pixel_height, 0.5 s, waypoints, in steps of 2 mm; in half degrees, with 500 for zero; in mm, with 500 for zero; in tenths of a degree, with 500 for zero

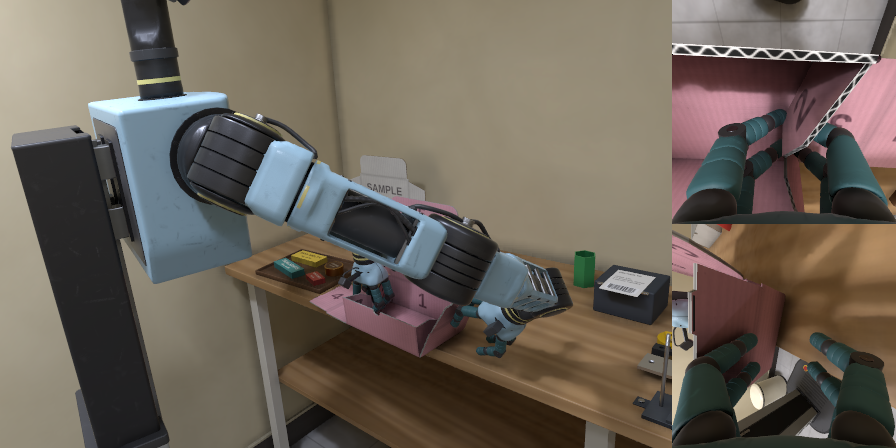R 221 550 936, -38 65 66, 60 71 -36, 54, tips 18 -35 131, 19 35 131, -19 35 131, -19 -36 132. L 38 591 1148, 9 99 9, -68 0 73, 0, tips 17 9 130, 19 -4 130, -19 -1 129, -19 12 130. Base. Camera 1410, -3 31 95, 100 10 0

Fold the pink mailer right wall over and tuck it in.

R475330430502500502501t500500500i500500500m500500500r500500500 L374311405501500498500t502480489i500528481m500525482r500472483 B500500500
